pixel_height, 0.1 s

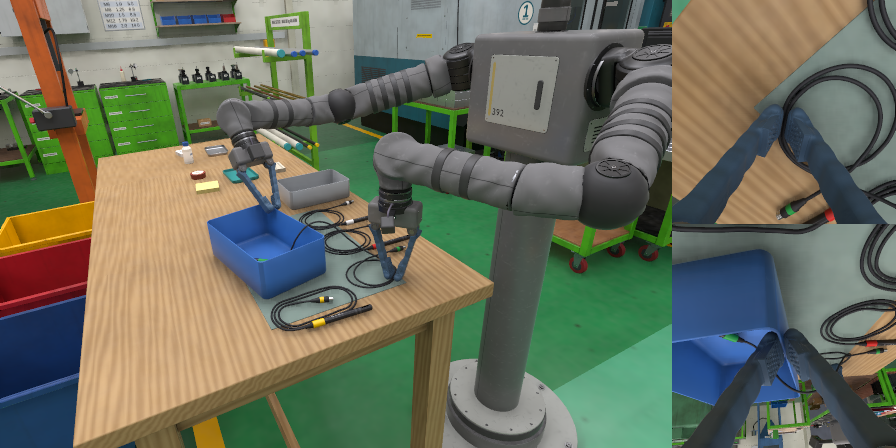R -177 396 938, 36 81 -46, 78 1 62, 2. L 100 475 739, 0 100 0, -91 0 42, 4. Camera 487, -2 43 90, 100 5 0

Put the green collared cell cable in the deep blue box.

R271206092500500500498 L393272011500500500498
